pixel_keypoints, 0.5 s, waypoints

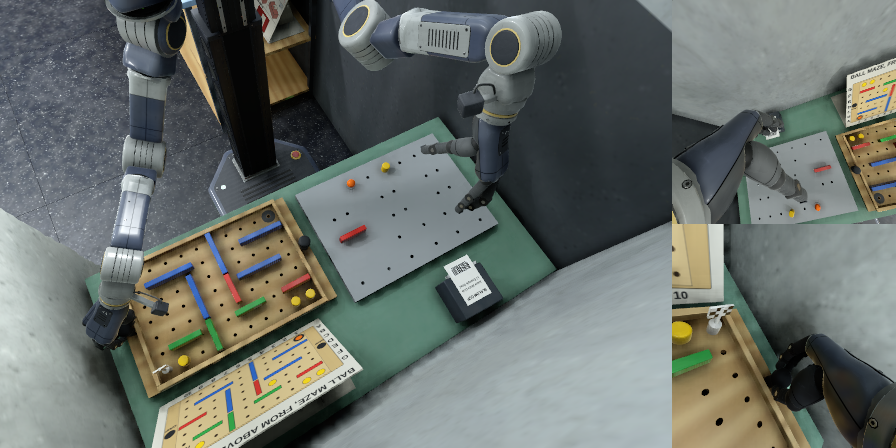R -493 249 906, -16 35 92, -51 77 -38, 24, tips 14 26 124, 24 63 124, 6 65 124, -10 43 56, -22 42 51. L 188 -79 668, -48 23 85, -55 -83 -8, 96, tips 15 12 123, 21 -106 124, 4 -106 125, -13 -107 122, -28 -104 102. Base. Camera 1035, 8 -38 -92

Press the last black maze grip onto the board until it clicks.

R267649494292648493283665499t502516496i499494499m500491498r500500500l501500500 L665393497589390498624475498 B500500500
